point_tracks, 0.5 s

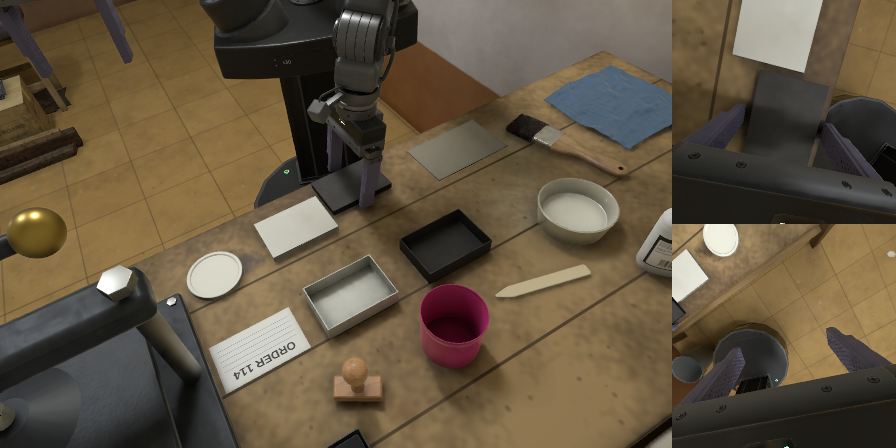R -370 -242 687, 10 65 75, -98 19 -3, 110. L 25 -77 839, -4 72 70, -49 -62 61, 101. Camera 601, -10 -65 -75
0: (35.7, -27.3, 0.597)
1: (127.5, 50.7, 0.689)
2: (39.4, 66.6, 0.686)
10: (353.9, 122.5, 0.755)
11: (332.6, 162.0, 0.876)
12: (367.1, 200.4, 0.802)

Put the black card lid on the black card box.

0: (35.8, -27.4, 0.597)
1: (127.5, 50.6, 0.689)
2: (39.5, 66.5, 0.686)
10: (354.2, 122.7, 0.756)
11: (335.5, 165.1, 0.870)
12: (364.3, 197.0, 0.809)
